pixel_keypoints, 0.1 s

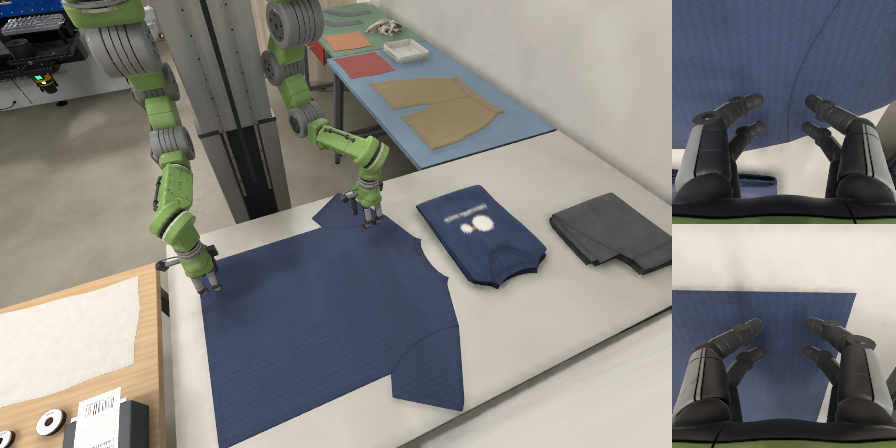R -355 157 858, 0 62 78, -41 -71 57, 45, tips 18 -31 147, 18 30 146, -18 30 146, -18 -31 146. L 94 -25 988, 1 62 78, -43 -71 56, 45, tips 18 31 147, 18 -31 147, -18 -31 147, -18 31 147. Base. Camera 817, -1 -63 -78

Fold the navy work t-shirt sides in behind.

R357544502375594498371563504t500500500i500499500m500499500r500500500 L528445500521473503531497497t500500500i500500500m500500500r500500500 B460475532
